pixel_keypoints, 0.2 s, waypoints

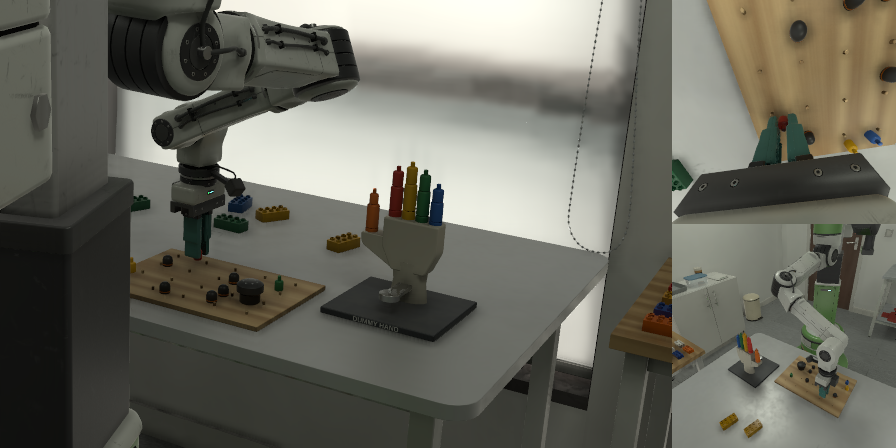R -242 43 1887, -6 95 30, -48 24 -85, 14. Base. Camera 651, 6 -95 -29

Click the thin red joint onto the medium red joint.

R376414493377512490370516496 B500500500
